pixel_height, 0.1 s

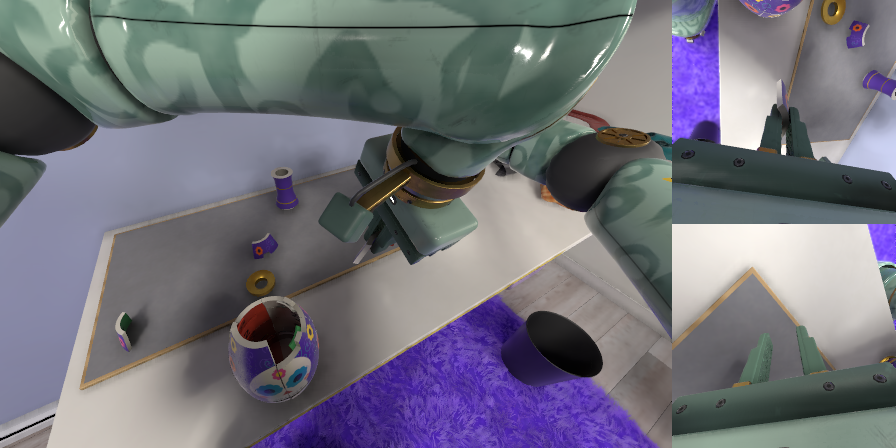R 171 372 421, 1 94 -34, 3 -34 -94, 30. L 52 222 201, -14 95 29, -42 -32 85, 7. Base. Camera 456, 0 70 72, 100 0 0

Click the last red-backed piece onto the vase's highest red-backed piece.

R407212084500500500500 L376238234500500500493 B495484568
